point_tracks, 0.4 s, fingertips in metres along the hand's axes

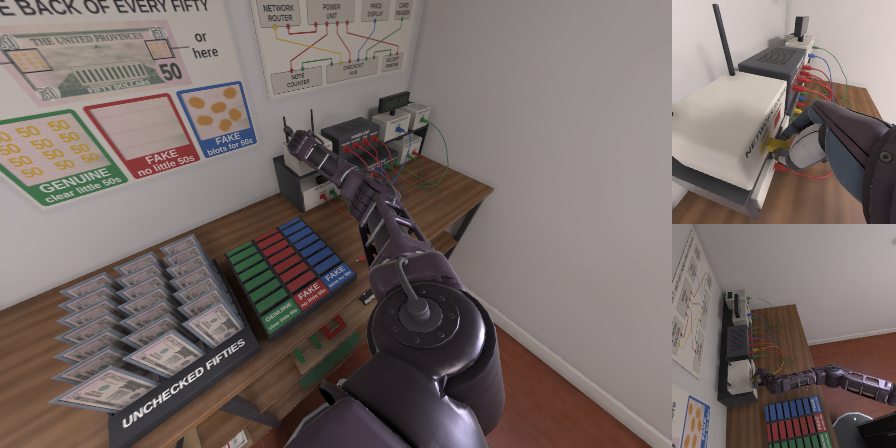R -77 -212 786, -34 25 91, 81 -41 42, 2, tips 11 29 103, 13 50 106, 6 37 53, -8 36 47, -18 35 42. Base. Head -52 45. Camera 623, 0 -71 -71
0: (323.3, 143.1, 0.677)
1: (310.5, 163.5, 0.781)
2: (315.8, 161.7, 0.791)
3 thumb: (0.011, 0.029, 0.103)
4 index: (0.013, 0.050, 0.106)
5 middle: (0.006, 0.037, 0.053)
6 ring: (-0.008, 0.036, 0.047)
7 little: (-0.018, 0.035, 0.042)
base: (0.000, 0.000, 0.000)
head: (-0.908, 0.784)

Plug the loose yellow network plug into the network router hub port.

0: (321.2, 143.1, 0.681)
1: (308.7, 163.3, 0.785)
2: (313.6, 161.6, 0.794)
3 thumb: (0.018, 0.060, 0.087)
4 index: (0.020, 0.016, 0.086)
7 little: (-0.018, 0.034, 0.043)
head: (-0.906, 0.784)
